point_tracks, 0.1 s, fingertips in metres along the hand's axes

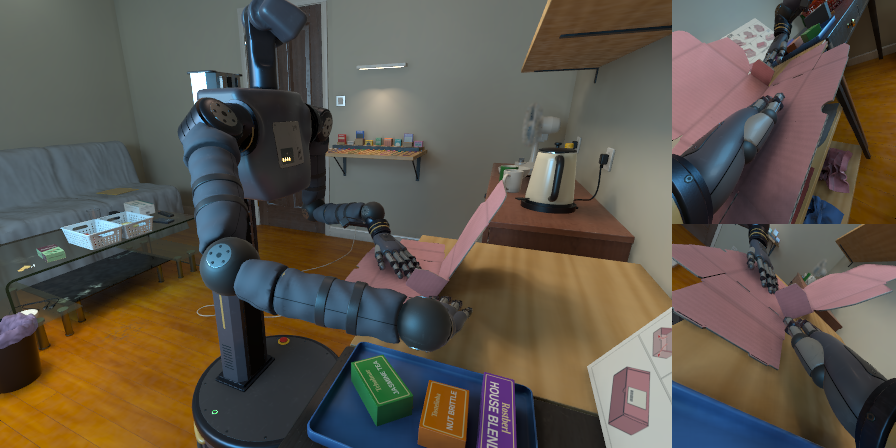R 185 233 659, 19 81 55, 41 -57 71, 29, tips 55 104 74, 27 143 96, 5 153 102, -18 145 97, -40 122 86. L 143 157 961, 5 100 -3, -32 4 95, 30, tips 55 -104 74, 27 -144 96, 4 -153 102, -18 -145 97, -40 -123 85. Base. Camera 1154, -1 -95 -31
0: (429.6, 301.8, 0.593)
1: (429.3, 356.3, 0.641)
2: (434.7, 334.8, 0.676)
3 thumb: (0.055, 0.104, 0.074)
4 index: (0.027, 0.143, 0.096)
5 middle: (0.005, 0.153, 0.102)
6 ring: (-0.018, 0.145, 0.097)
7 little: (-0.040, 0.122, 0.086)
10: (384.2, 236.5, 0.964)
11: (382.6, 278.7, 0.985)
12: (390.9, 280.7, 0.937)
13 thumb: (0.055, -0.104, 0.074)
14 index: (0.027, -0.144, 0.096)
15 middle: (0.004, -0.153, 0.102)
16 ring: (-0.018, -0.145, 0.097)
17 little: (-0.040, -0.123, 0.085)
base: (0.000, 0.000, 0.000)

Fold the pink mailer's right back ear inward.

0: (449.7, 292.6, 0.610)
1: (440.8, 345.9, 0.660)
2: (445.5, 326.4, 0.696)
3 thumb: (0.055, 0.104, 0.075)
6 ring: (-0.018, 0.145, 0.098)
7 little: (-0.041, 0.125, 0.084)
10: (385.1, 239.6, 0.964)
11: (383.1, 281.4, 0.983)
12: (388.8, 283.6, 0.950)
13 thumb: (0.055, -0.103, 0.074)
14 index: (0.026, -0.143, 0.097)
15 middle: (0.004, -0.141, 0.113)
16 ring: (-0.018, -0.138, 0.104)
17 little: (-0.040, -0.123, 0.084)
